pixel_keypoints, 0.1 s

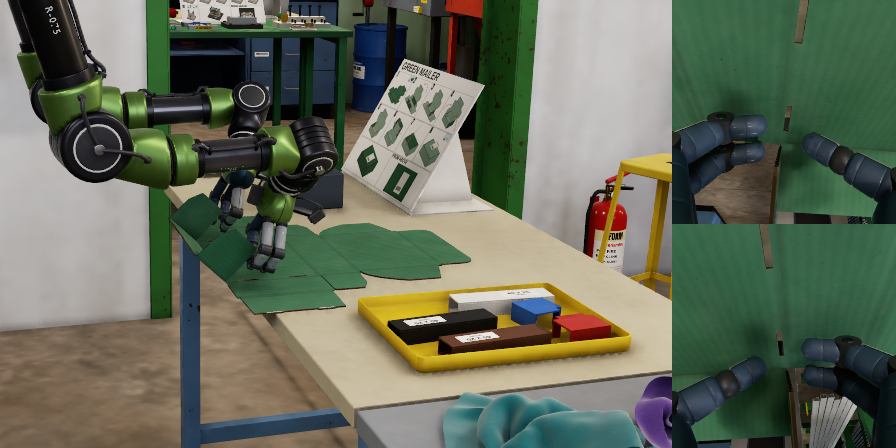R -136 71 1838, -33 93 15, 32 26 -91, 26, tips 0 -22 129, 12 21 131, -12 21 131. L -213 8 2056, -33 93 15, 32 26 -91, 26, tips 0 22 129, 12 -20 130, -12 -21 131. Base. Camera 1384, 3 -96 -26

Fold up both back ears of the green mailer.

R442460500416556501423568501t500500500i500500500m500500500 L405413501389509502383500500t500500500i500500500 B500500500
